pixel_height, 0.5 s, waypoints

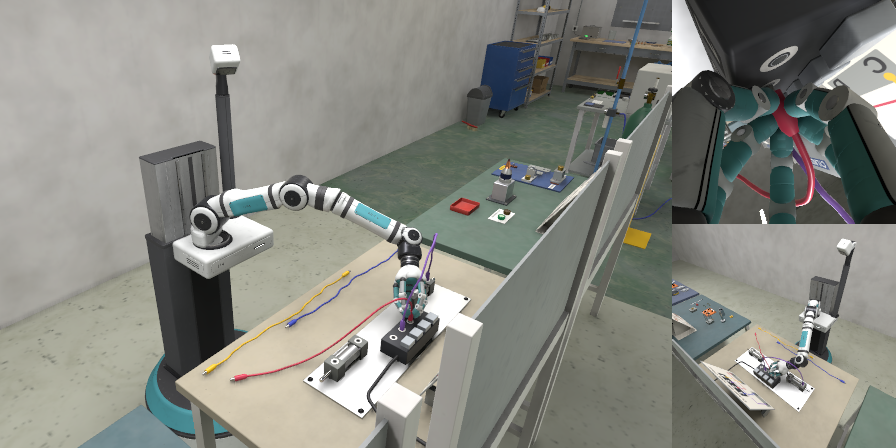R 258 921 1199, -4 53 -85, -3 -85 -53, 17, tips 0 -20 144, 13 -4 146, 11 12 145, -10 10 146, -11 -4 147. Base. Camera 1009, 2 46 89, 100 -3 0

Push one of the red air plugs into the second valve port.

R409314080528500498484t500513492i474508481m484481484r517480482l526508481 B500500500
